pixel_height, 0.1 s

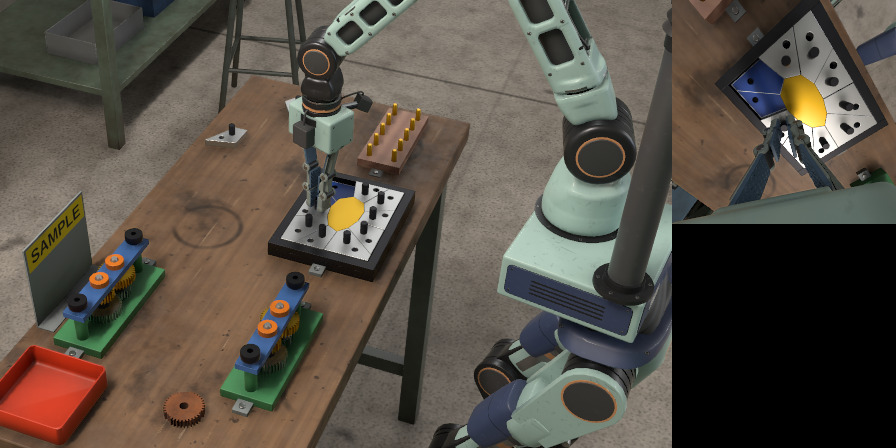R 7 1072 1444, 0 100 0, 73 0 -69, 12. Base. Camera 1126, 2 62 79, 100 -3 0

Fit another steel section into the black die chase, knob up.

R318197053500500500510 B500500500
